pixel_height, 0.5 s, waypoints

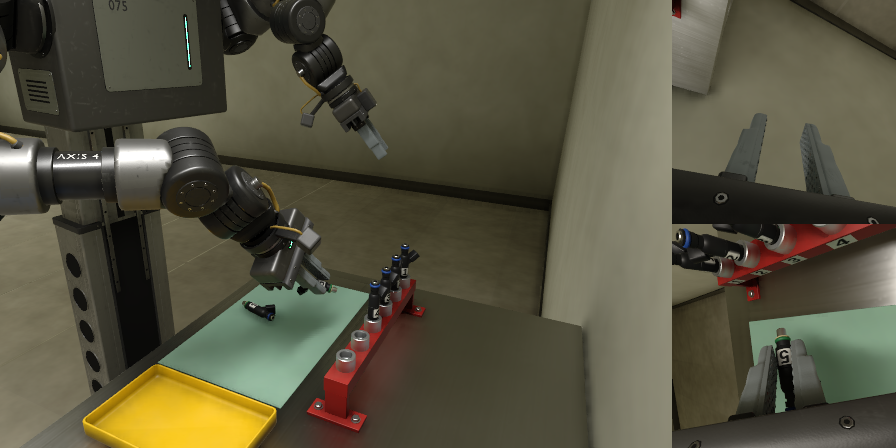R -20 346 649, 54 75 39, -24 58 -78, 14. L 92 191 920, 61 79 -2, 14 -9 99, 31. Camera 438, 1 36 93, 100 -2 0

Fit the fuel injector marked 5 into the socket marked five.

R328278116540550532486 L379148247
